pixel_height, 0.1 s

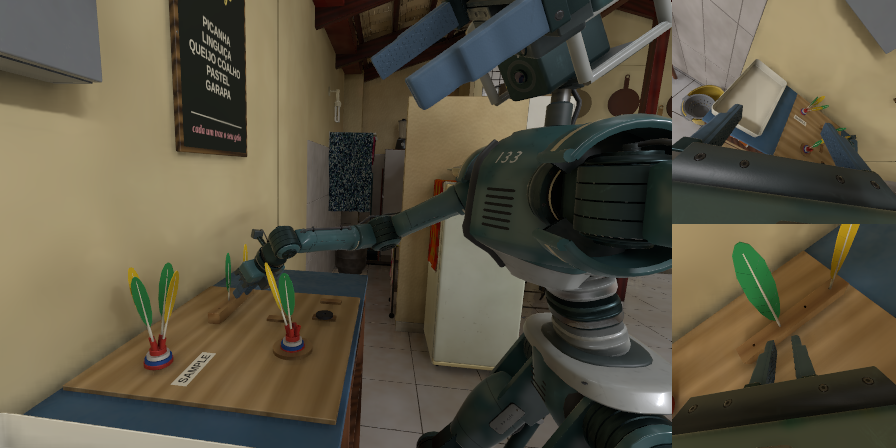R -233 322 853, -58 72 39, 57 1 82, 22. L 49 -71 266, -81 57 14, -9 -36 93, 110. Base. Camera 396, 0 16 99, 100 -3 0

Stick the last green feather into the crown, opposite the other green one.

R236292068501502500500 L404069467 B500500500
